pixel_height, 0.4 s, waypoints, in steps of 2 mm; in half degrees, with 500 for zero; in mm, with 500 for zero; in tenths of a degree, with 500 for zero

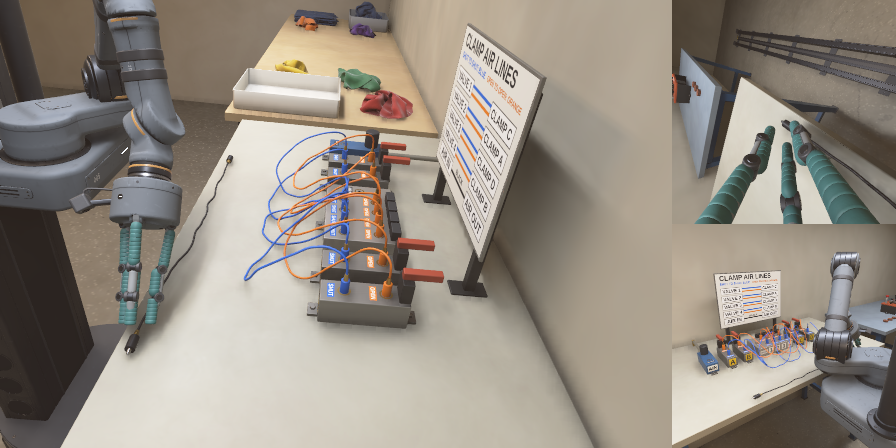R -249 499 478, 5 72 -69, -89 34 30, 28. Base. Camera 1362, 5 54 84, 100 -10 0

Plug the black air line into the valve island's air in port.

R132333420500501500472 B500500500
